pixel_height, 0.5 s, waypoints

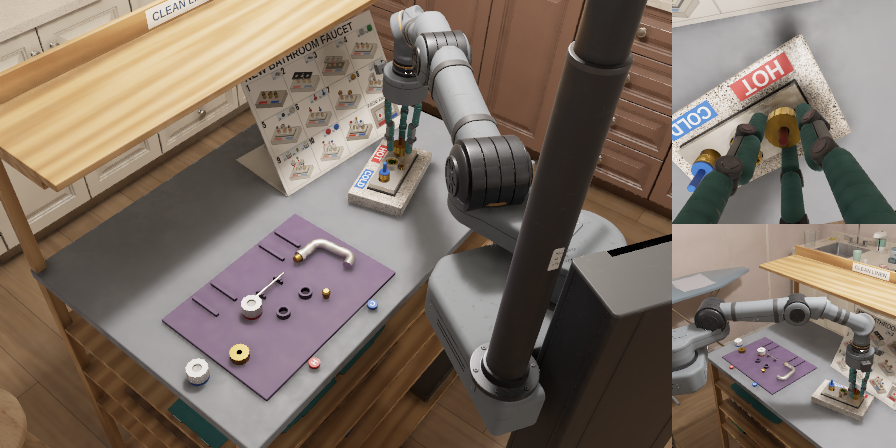R 156 991 1295, 0 100 0, 21 0 98, 34. Base. Camera 1072, 0 70 72, 100 0 0

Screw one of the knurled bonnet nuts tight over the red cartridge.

R399142082500625500488
